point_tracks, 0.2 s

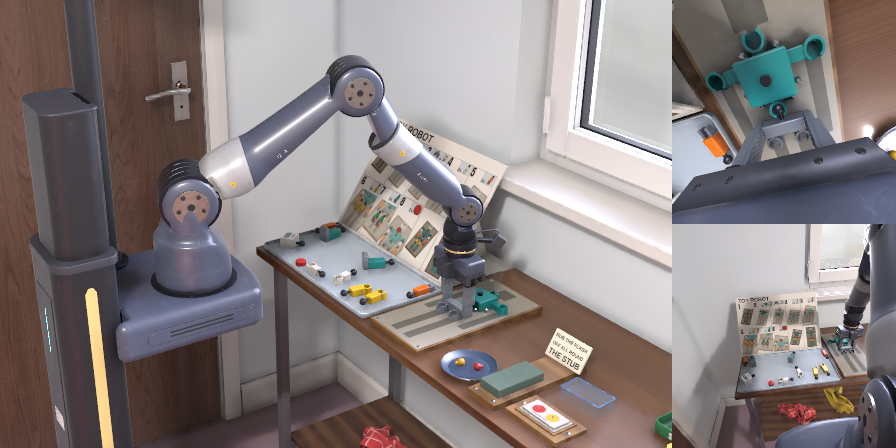R 249 167 2091, 0 91 41, 54 34 -77, 55. Base. Camera 1032, 0 -91 -41
0: (458.6, 251.6, 2.042)
1: (444.6, 296.8, 2.120)
2: (467.5, 311.7, 2.062)
base: (0.000, 0.000, 0.000)

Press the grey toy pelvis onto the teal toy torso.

0: (458.5, 251.6, 2.042)
1: (441.9, 295.3, 2.126)
2: (469.5, 313.2, 2.056)
